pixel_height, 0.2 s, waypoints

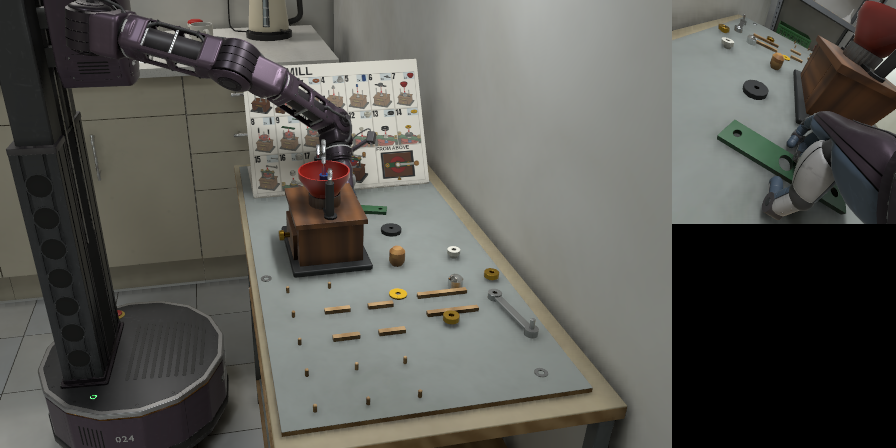R 38 649 1302, 25 97 -3, -13 0 -99, 26, tips 13 13 90, 13 66 91, 5 37 62, -9 33 55, -18 32 50. Base. Camera 656, 0 46 89, 100 0 0

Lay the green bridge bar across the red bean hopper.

R353211008500500500501t500500500i500500501m500500499r500500500l500500500
